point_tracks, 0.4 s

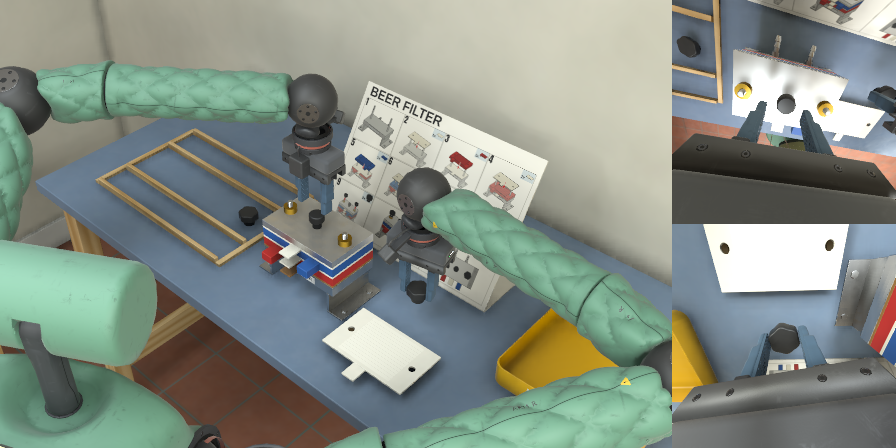R 145 114 1537, 1 78 63, -85 -32 41, 40. L -38 -42 1568, 1 78 63, 73 42 -54, 48. Camera 1145, -1 -78 -63
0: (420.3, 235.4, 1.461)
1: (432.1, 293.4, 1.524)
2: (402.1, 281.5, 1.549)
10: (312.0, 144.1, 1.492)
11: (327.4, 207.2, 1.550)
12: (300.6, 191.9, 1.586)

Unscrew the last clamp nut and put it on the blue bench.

0: (432.5, 260.0, 1.480)
1: (440.2, 316.1, 1.543)
2: (417.6, 304.4, 1.567)
10: (313.9, 161.2, 1.512)
11: (329.3, 222.9, 1.569)
12: (302.8, 207.6, 1.606)
